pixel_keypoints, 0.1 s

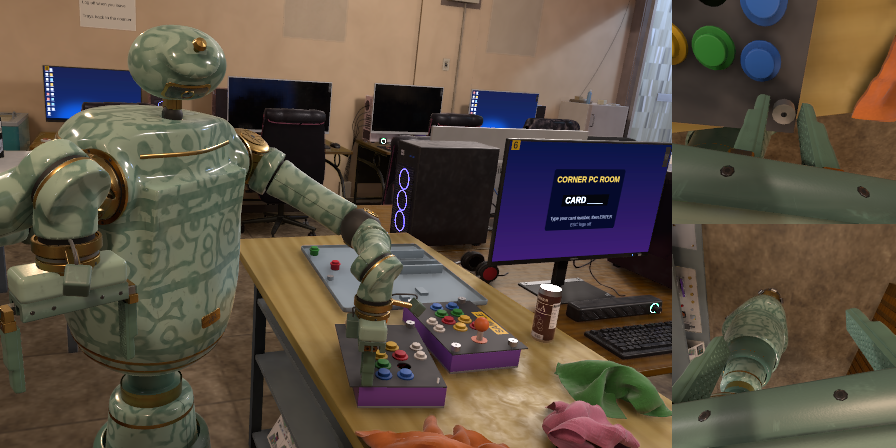R -297 158 662, -6 96 28, -73 14 -66, 110. L 57 278 1079, -7 96 27, 0 27 -96, 28. Base. Camera 1463, 7 -96 -27

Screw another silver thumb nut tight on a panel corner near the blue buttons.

R234557500 L535633499536730502524712497 B500500500
